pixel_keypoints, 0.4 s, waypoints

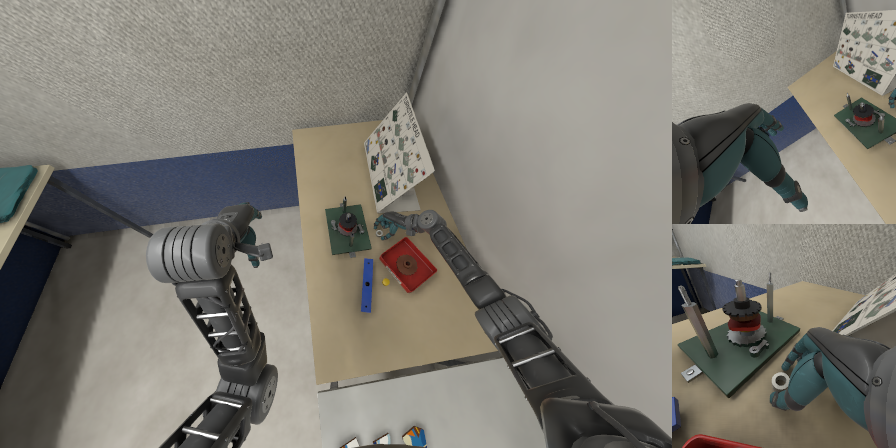R 179 33 917, -42 60 68, -47 -79 40, 24, tips 15 19 124, 15 74 126, 7 44 74, -10 41 66. L -182 32 508, 0 46 89, 15 88 -45, 96, tips 15 12 123, 21 -106 124, 4 -106 125, -13 -107 122. Base. Head -9 63. Camera 847, 0 -46 -89

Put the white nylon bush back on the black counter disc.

R560483499544515502541506496t500506500i500494500m500500500r500500500 L398479500 B500500500 E500500
